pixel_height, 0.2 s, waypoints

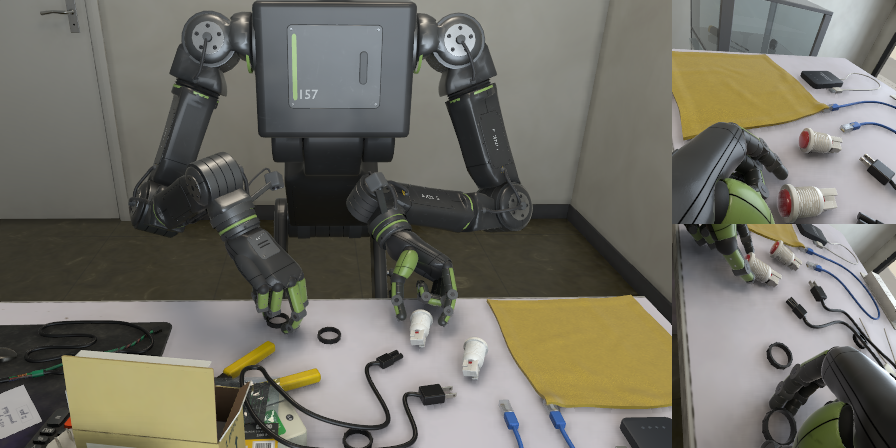R -78 484 721, 0 100 1, 78 0 -63, 26, tips 15 24 124, 24 64 126, 6 66 125, -10 43 56, -22 42 51. L 131 476 719, -16 62 -77, -98 0 20, 28, tips 15 -17 124, 15 -77 126, 6 -44 72, -10 -40 64, -22 -40 57. Camera 499, 0 42 91, 100 -1 0

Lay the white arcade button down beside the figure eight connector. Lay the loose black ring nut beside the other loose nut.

R279316015500500500485t500512497i500496499m500493497r500500500l500500500 L421312024500500500504t500505500i500495499m500501501r500500501l500500501
